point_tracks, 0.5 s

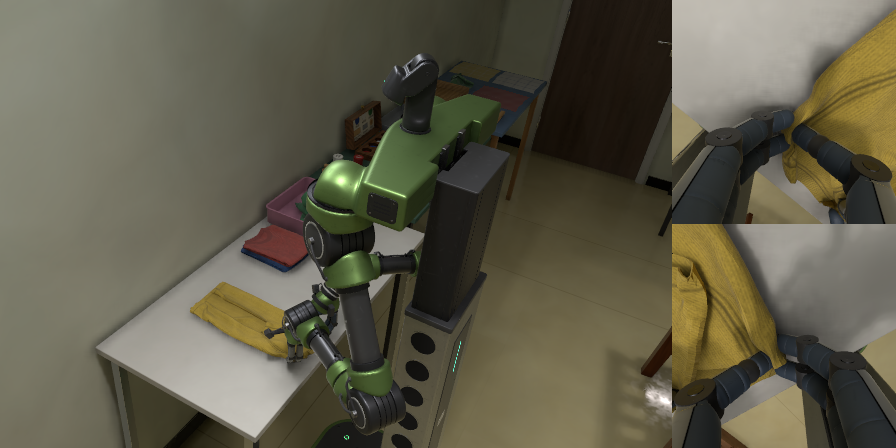R -44 327 1863, -11 84 53, 87 -18 45, 0, tips 0 -14 143, 12 1 145, -12 -2 144. L -125 380 1771, -9 81 58, -25 -58 77, 0, tips 0 14 144, 12 0 146, -12 -1 145. Base. Camera 1328, 8 -83 -55
0: (324.1, 300.9, 1.799)
1: (317.4, 332.5, 1.858)
2: (323.2, 330.7, 1.867)
3: (0.000, -0.014, 0.143)
4: (0.012, 0.001, 0.145)
5: (-0.012, -0.002, 0.144)
10: (293.6, 326.0, 1.702)
11: (290.8, 353.2, 1.779)
12: (292.1, 358.5, 1.764)
13: (0.000, 0.014, 0.144)
14: (0.012, 0.000, 0.146)
15: (-0.012, -0.001, 0.145)
base: (0.000, 0.000, 0.000)

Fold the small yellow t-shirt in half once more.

0: (317.1, 282.8, 1.772)
1: (311.9, 314.9, 1.835)
2: (318.0, 313.1, 1.844)
3: (0.000, 0.004, 0.134)
4: (0.012, -0.014, 0.137)
5: (-0.012, -0.014, 0.137)
10: (288.1, 307.0, 1.682)
11: (285.6, 336.6, 1.756)
12: (287.1, 341.6, 1.741)
13: (0.000, -0.006, 0.134)
14: (0.012, 0.018, 0.137)
15: (-0.012, 0.014, 0.137)
